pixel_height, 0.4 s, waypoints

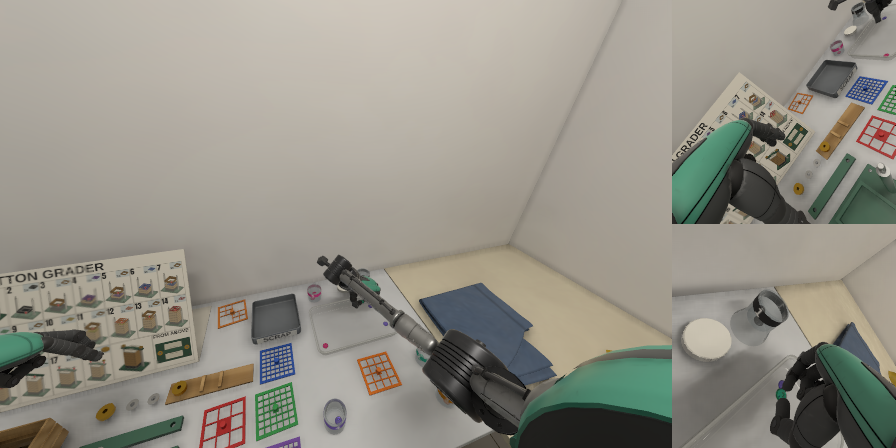R 100 589 520, 9 99 -10, 77 -1 63, 2, tips 17 34 106, 18 59 107, 6 44 67, -10 41 60, -21 41 54. L -397 366 156, -1 100 1, -11 1 -99, 96, tips 15 12 123, 24 -105 124, 6 -106 125, -10 -40 66, -22 -39 60. Base. Camera 617, 1 48 87, 100 -2 0

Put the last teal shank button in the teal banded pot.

R404332048499501501498t500502499i500499500m500500500r500500500l500500500 L045395251t500500500i499500500r500500500l501500500 B500500500
